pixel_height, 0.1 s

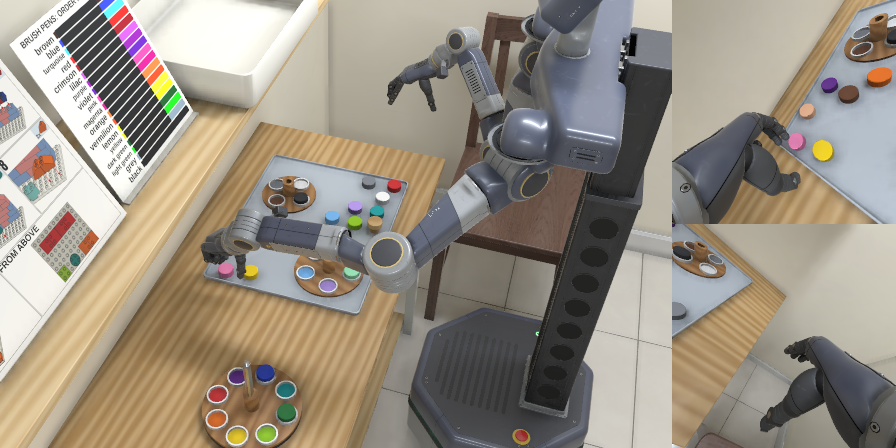R 210 1239 1746, 0 100 0, -95 0 31, 96, tips 15 -12 123, 21 106 124, 4 106 125, -13 107 122, -28 104 102. L -233 1288 1192, 1 100 1, 67 0 -74, 52, tips 15 -13 124, 24 -80 125, 6 -80 125, -10 -40 66, -22 -39 59. Base. Camera 1357, 0 70 72, 100 0 0

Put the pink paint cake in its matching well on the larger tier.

R411103118500500500500 L224258057500500501500t500499500i500501500m500500500r500500500l500500500 B500500500
